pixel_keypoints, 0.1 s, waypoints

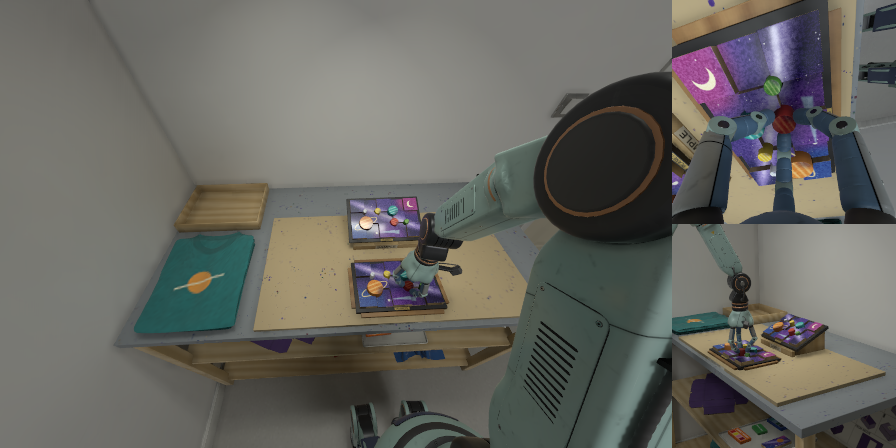R 220 182 675, -3 66 75, -66 54 -51, 24, tips 0 -21 146, 18 10 146, -16 10 147. Base. Camera 678, 0 -68 -74

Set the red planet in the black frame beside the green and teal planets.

R584557502574584496569594507t500503499i496499499m504497499
